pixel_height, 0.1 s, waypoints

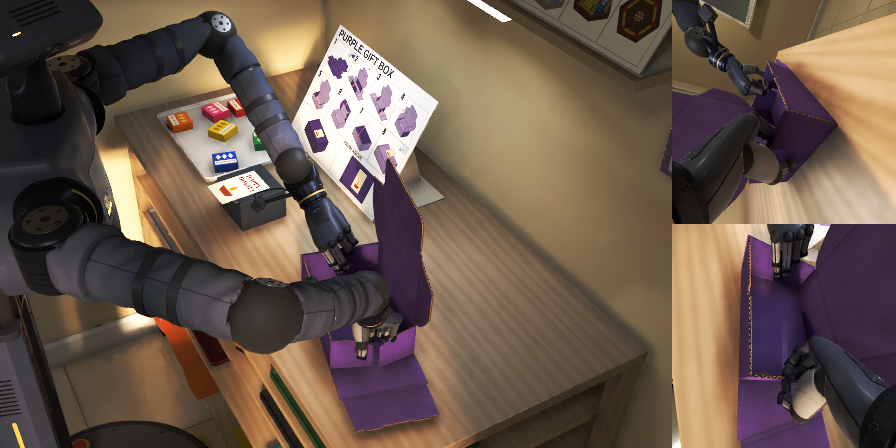R 53 1142 1073, -9 98 -17, 33 19 93, 0, tips 14 37 105, 20 52 102, 7 45 62, -10 43 56, -22 42 50. L 16 1137 1310, 47 88 -2, -18 12 98, 5, tips 15 -32 124, 24 -52 125, 7 -53 125, -11 -44 56, -22 -40 55. Base. Camera 1178, 0 62 79, 100 0 0

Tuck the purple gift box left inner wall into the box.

R363359023498500502500t507522486i503486492m500499501r500499500l500500501 L343262045486507498495t501489497i499505498m500503498r500500500l501499498
